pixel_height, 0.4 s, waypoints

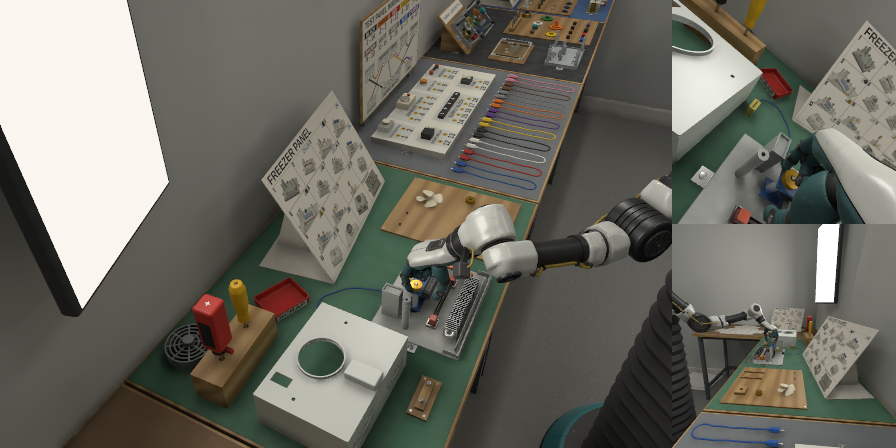R 152 843 783, -1 100 0, -89 0 45, 27, tips 15 19 124, 15 78 126, 6 44 74, -10 40 66, -21 39 60. Base. Camera 927, -2 64 76, 100 3 0

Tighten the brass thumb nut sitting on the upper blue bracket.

R417280098503472505496t500503500i501496500m500499500r500501499l501500499
